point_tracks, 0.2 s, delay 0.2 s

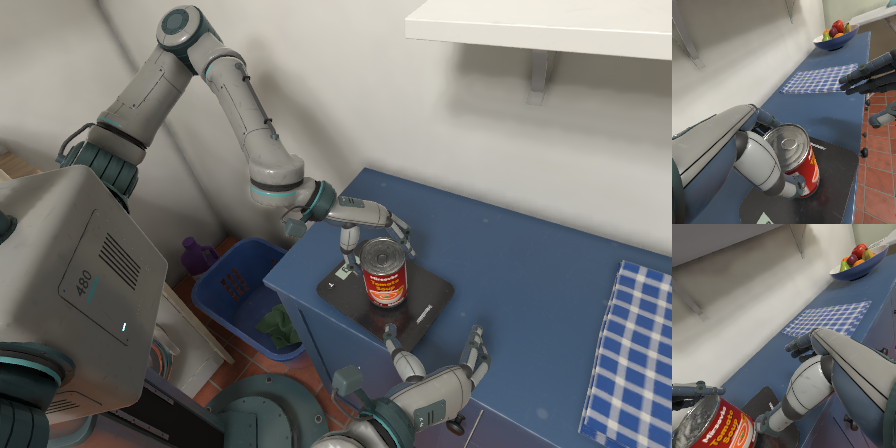R 134 150 487, 15 -42 89, 98 -1 -17, 93, tips 15 -10 122, 22 104 119, 3 105 123, -13 105 120, -28 102 98. L 76 63 593, 32 82 47, -94 33 5, 72, tips 15 -8 123, 21 -99 120, 3 -90 123, -12 -91 120, -28 -92 103. Camera 600, -15 -68 -72
0: (443.3, 411.0, 0.380)
1: (391.0, 330.9, 0.497)
2: (476.2, 334.2, 0.477)
3: (0.015, -0.010, 0.122)
4: (0.022, 0.104, 0.119)
5: (0.003, 0.105, 0.123)
6: (-0.013, 0.105, 0.120)
7: (-0.028, 0.102, 0.098)
10: (359.6, 199.0, 0.537)
11: (354.4, 269.3, 0.596)
12: (406.3, 251.4, 0.591)
13: (0.015, -0.008, 0.123)
14: (0.021, -0.099, 0.120)
15: (0.003, -0.090, 0.123)
16: (-0.012, -0.091, 0.120)
17: (-0.028, -0.092, 0.103)

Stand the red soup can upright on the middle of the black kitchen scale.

0: (443.3, 410.5, 0.379)
1: (391.1, 330.5, 0.496)
2: (476.4, 333.9, 0.476)
7: (-0.028, 0.101, 0.099)
10: (359.1, 197.6, 0.539)
11: (358.1, 266.7, 0.597)
12: (401.2, 251.8, 0.593)
13: (0.018, -0.049, 0.111)
14: (0.020, -0.079, 0.124)
15: (0.004, -0.076, 0.121)
17: (-0.028, -0.092, 0.104)
